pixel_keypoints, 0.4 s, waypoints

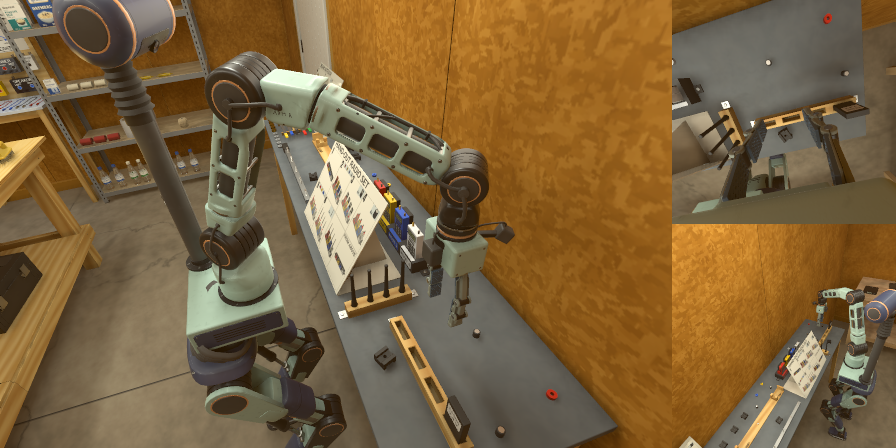R 212 152 682, 9 78 61, 28 57 -77, 65. Base. Camera 1590, -9 -79 -61

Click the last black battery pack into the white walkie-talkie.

R639693322614720349644792332 B500500500
